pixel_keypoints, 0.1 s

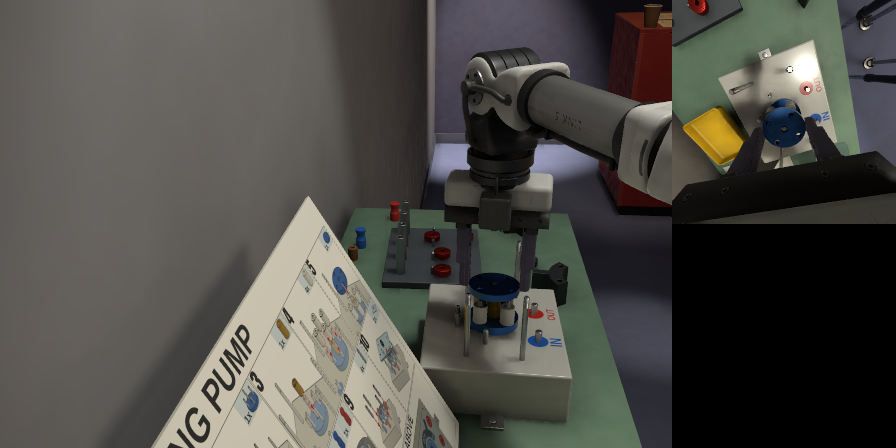R 183 60 770, 5 91 40, 95 8 -30, 57. Base. Camera 1348, -5 -91 -40

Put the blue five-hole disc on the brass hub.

R661437503627577501687586505 B500500500
